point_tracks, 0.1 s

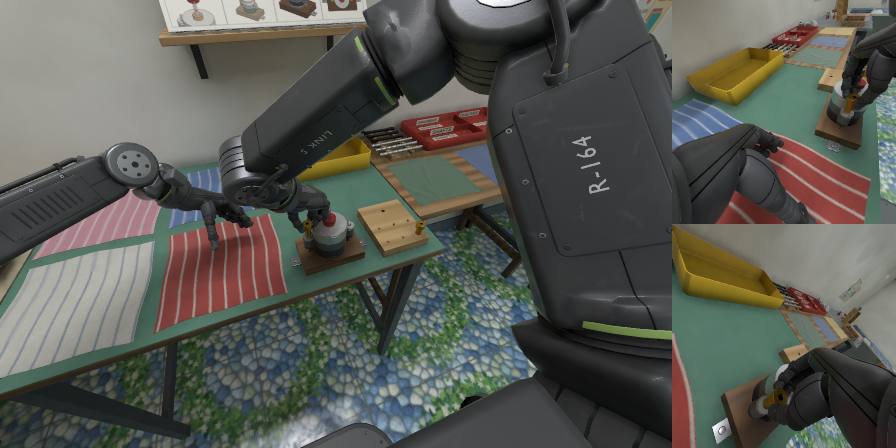R -57 -1 505, 0 70 71, 66 -53 53, 14, tips 12 24 105, 20 51 105, 6 51 105, -8 36 47, -18 35 43. L -213 19 521, 39 87 30, -35 44 -83, 81, tips 13 10 103, 18 -89 104, 3 -90 105, -11 -90 102, -24 -88 86. Base. Head -20 45. Camera 467, 0 -71 -71
0: (300.6, 172.1, 0.420)
1: (300.0, 227.4, 0.496)
2: (312.4, 218.3, 0.514)
3: (0.012, 0.024, 0.105)
4: (0.020, 0.051, 0.105)
5: (0.006, 0.051, 0.105)
6: (-0.008, 0.036, 0.047)
7: (-0.018, 0.035, 0.043)
10: (199.8, 178.6, 0.485)
11: (213.6, 244.6, 0.479)
12: (247.3, 221.6, 0.563)
13: (0.013, 0.010, 0.103)
14: (0.018, -0.089, 0.104)
15: (0.003, -0.090, 0.105)
16: (-0.011, -0.090, 0.102)
17: (-0.024, -0.088, 0.086)
base: (0.000, 0.000, 0.000)
head: (-0.350, 0.784)

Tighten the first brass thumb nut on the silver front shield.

0: (300.3, 171.5, 0.420)
1: (299.5, 227.1, 0.496)
2: (312.1, 217.9, 0.515)
3: (0.012, 0.023, 0.105)
4: (0.020, 0.052, 0.105)
5: (0.006, 0.052, 0.105)
6: (-0.008, 0.035, 0.047)
10: (199.9, 178.6, 0.486)
11: (213.7, 244.6, 0.480)
12: (247.3, 221.6, 0.563)
head: (-0.349, 0.783)
